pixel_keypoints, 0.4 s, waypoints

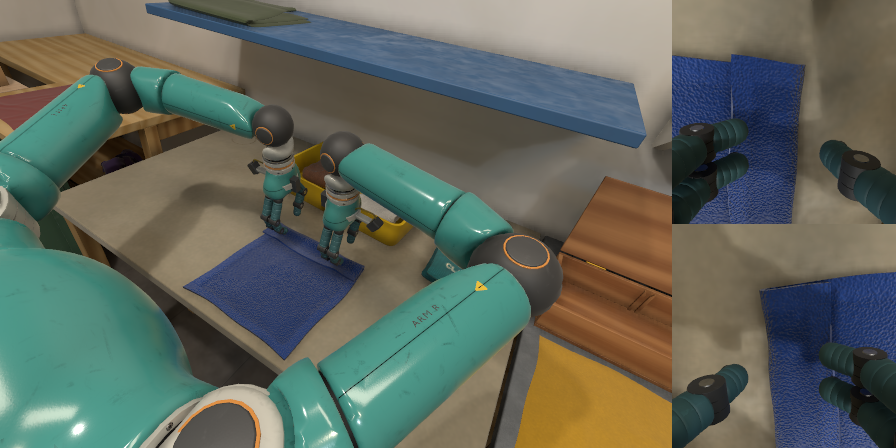R 15 48 717, 2 68 74, -57 61 -55, 42, tips 0 -30 145, 12 29 147, -12 29 147. L -107 -13 775, 1 68 73, 56 -61 56, 43, tips 0 30 145, 12 -29 147, -12 -29 147. Base. Camera 1342, 10 -77 -62

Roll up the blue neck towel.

R516465554517522535500546518t500500500i500501500m500500500 L459424553463484529449500525t500500500i500500500m500500500 B500500500
